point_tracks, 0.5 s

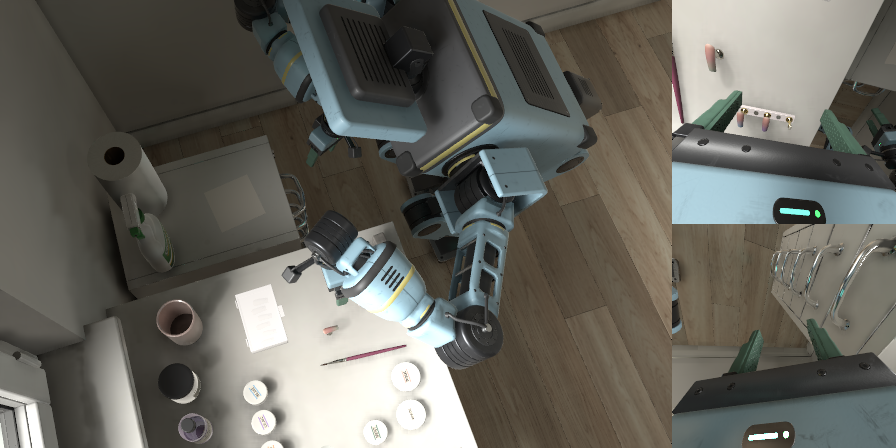R -38 -173 1755, -27 43 86, -65 57 -50, 62. L -8 97 1407, 0 36 93, -31 -89 34, 110. Camera 2152, -1 -35 -94
0: (332.9, 125.9, 1.652)
1: (330.7, 144.1, 1.775)
2: (308.6, 161.5, 1.734)
10: (330.6, 252.7, 1.295)
11: (321.3, 242.4, 1.429)
12: (341.4, 302.3, 1.385)

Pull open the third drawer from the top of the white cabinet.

0: (353.3, 154.3, 1.744)
1: (343.2, 175.7, 1.860)
2: (320.2, 181.7, 1.816)
10: (330.5, 252.9, 1.295)
11: (321.2, 242.5, 1.429)
12: (341.4, 302.5, 1.385)
